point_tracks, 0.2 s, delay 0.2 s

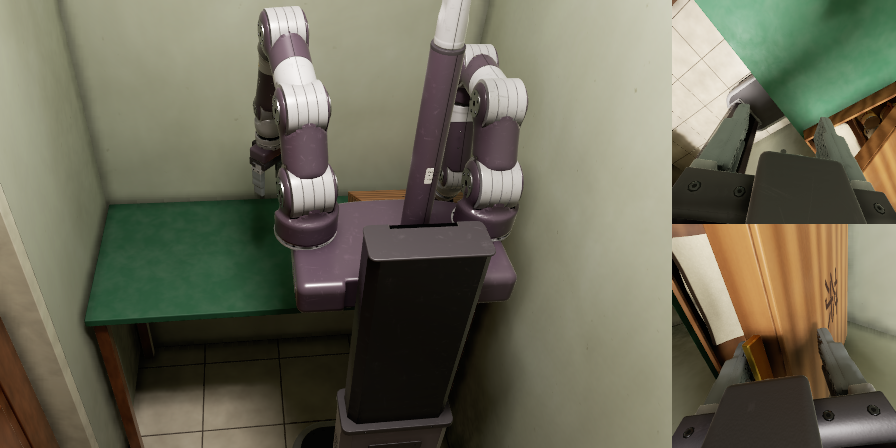R 261 -47 1715, -11 32 94, -7 -95 31, 67. L -168 -106 1598, -6 74 67, 61 -50 61, 70. Base. Camera 1350, 6 -75 -66
0: (442.0, 189.5, 1.602)
1: (432.0, 220.7, 1.702)
2: (428.2, 190.9, 1.729)
10: (268.8, 142.7, 1.518)
11: (280.8, 173.7, 1.626)
12: (257.2, 189.9, 1.571)
base: (0.000, 0.000, 0.000)

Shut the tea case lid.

0: (441.3, 205.7, 1.613)
1: (431.5, 236.9, 1.712)
2: (427.5, 204.8, 1.741)
10: (268.7, 142.7, 1.519)
11: (280.8, 173.6, 1.626)
12: (257.2, 189.8, 1.571)
